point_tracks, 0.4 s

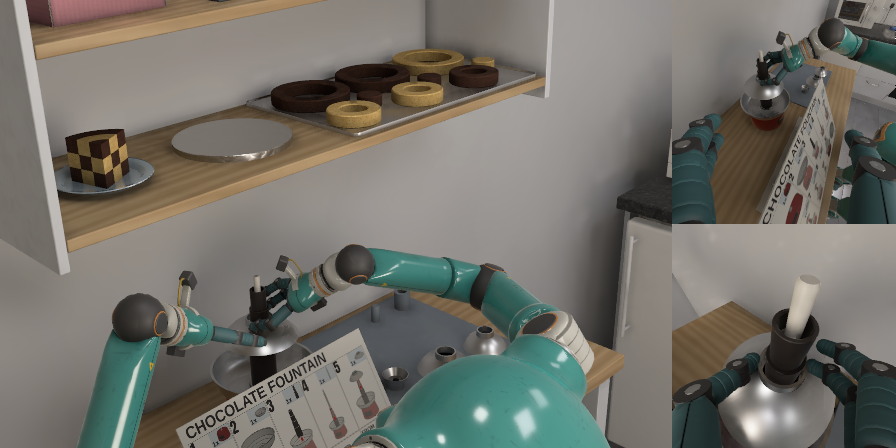R -148 176 1830, -78 44 45, 16 -55 82, 52, tips 0 -33 144, 12 42 147, -12 30 147. L -191 175 1498, 32 19 93, 93 11 -35, 126, tips 0 75 145, 12 -74 147, -12 -74 147. Base. Camera 2002, -4 -92 -40
0: (306.1, 288.6, 1.777)
1: (254.3, 325.8, 1.801)
2: (262.7, 302.2, 1.860)
3: (0.000, -0.033, 0.144)
4: (0.012, 0.042, 0.147)
5: (-0.012, 0.030, 0.147)
10: (178.7, 326.3, 1.387)
11: (256.2, 340.4, 1.472)
12: (174.6, 326.1, 1.523)
13: (0.000, 0.075, 0.145)
14: (0.012, -0.074, 0.147)
15: (-0.012, -0.074, 0.147)
base: (0.000, 0.000, 0.000)

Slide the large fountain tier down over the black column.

0: (306.1, 290.4, 1.778)
1: (255.4, 325.1, 1.808)
2: (262.0, 306.4, 1.855)
3: (0.000, -0.022, 0.141)
4: (0.012, 0.043, 0.147)
5: (-0.012, 0.012, 0.142)
10: (178.7, 326.4, 1.386)
11: (256.3, 340.4, 1.472)
12: (174.6, 326.1, 1.523)
